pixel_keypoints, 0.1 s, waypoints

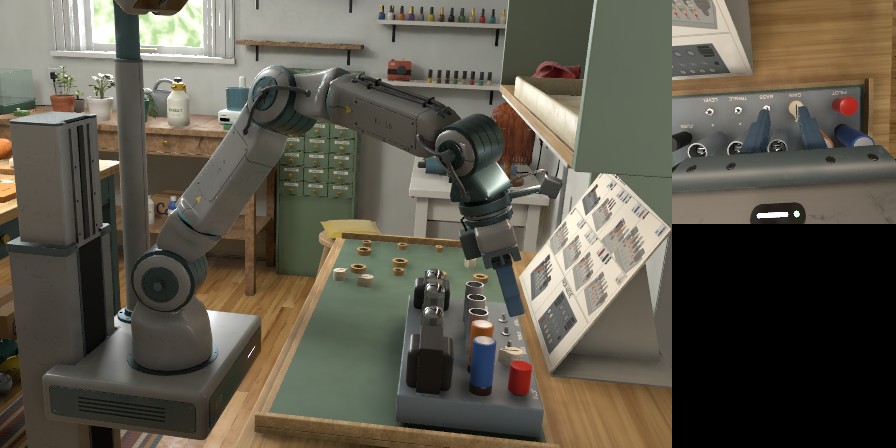R 242 105 957, 31 92 22, -12 27 -96, 33. Base. Camera 496, 4 -96 -28

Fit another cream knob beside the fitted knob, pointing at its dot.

R643469527663578524667598526 B500500500
